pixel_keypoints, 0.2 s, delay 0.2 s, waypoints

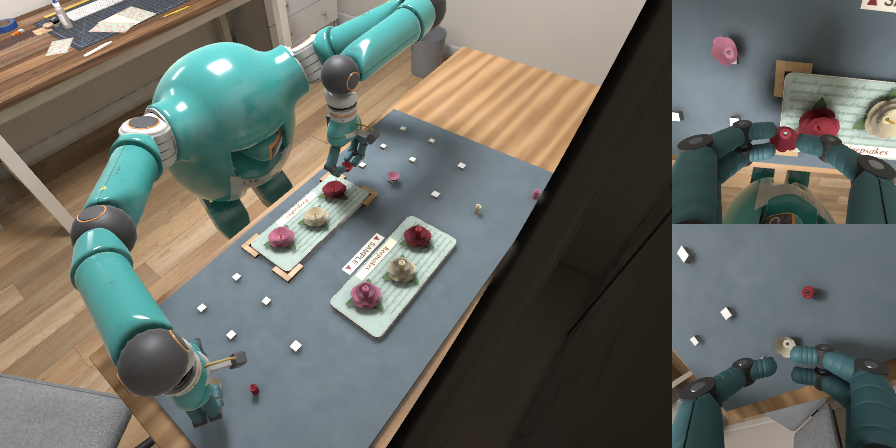R -208 258 662, -3 45 89, 33 85 -42, 13, tips 0 -16 130, 12 14 131, -12 14 130. L 26 -132 945, 8 63 78, -61 65 -46, 18, tips 0 20 129, 12 -15 131, -12 -15 131. Base. Camera 715, -7 -64 -77

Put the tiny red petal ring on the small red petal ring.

R350721499370723498374748501t500500500i500500500m500500500 L489367487489435489498423486t500499499i500500499m500501500 B500500500
